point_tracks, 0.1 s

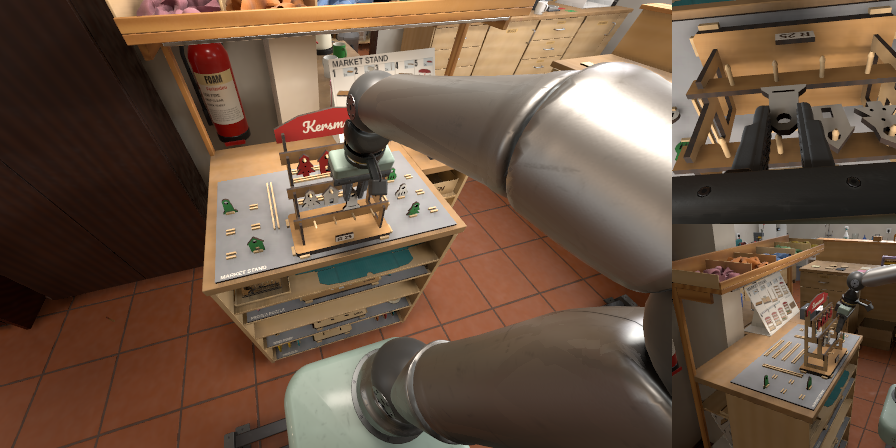R 37 -67 541, -7 45 89, -96 21 -18, 20. Base. Camera 550, 0 -64 -76
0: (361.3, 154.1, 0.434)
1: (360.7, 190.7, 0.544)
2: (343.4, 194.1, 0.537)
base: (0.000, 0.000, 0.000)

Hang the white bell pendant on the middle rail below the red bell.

0: (363.4, 153.8, 0.436)
1: (358.1, 189.5, 0.547)
2: (349.5, 191.3, 0.543)
